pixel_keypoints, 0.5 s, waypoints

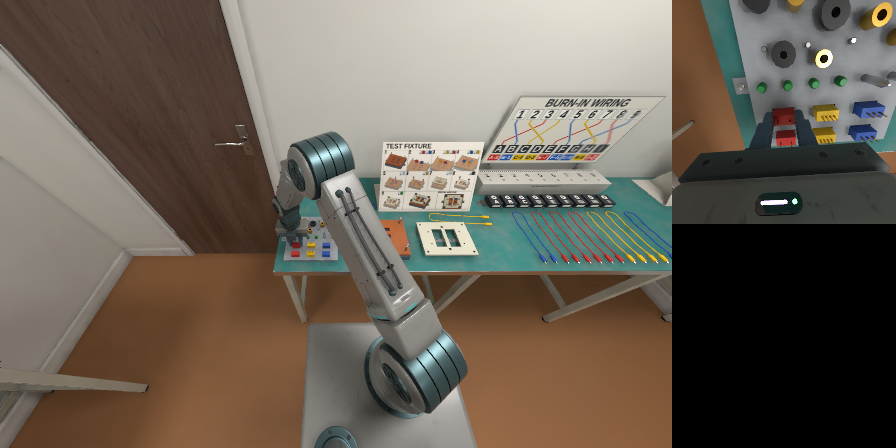R -158 75 887, 0 63 77, 100 0 0, 29. Base. Camera 1571, 0 -63 -78

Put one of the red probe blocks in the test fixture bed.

R467477445465509451475509451 B500500500
